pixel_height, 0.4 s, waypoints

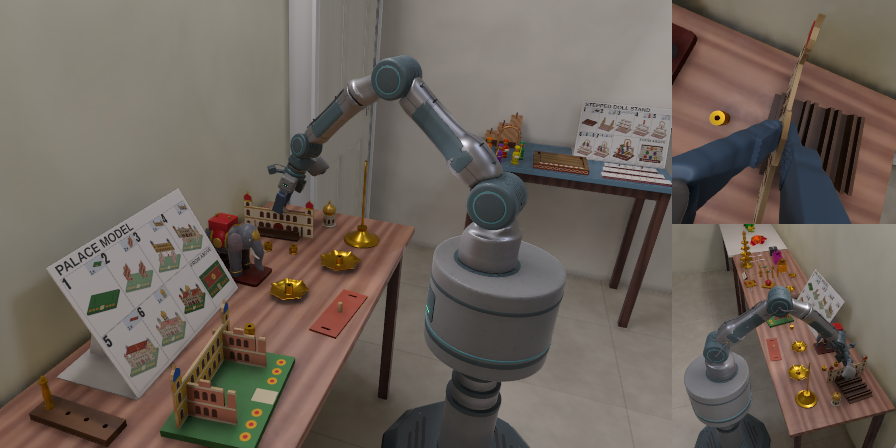R -169 683 1548, -37 92 10, 25 0 97, 5. Base. Camera 778, 1 43 90, 100 -3 0

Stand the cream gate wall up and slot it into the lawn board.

R276170240500494500495 B500500500
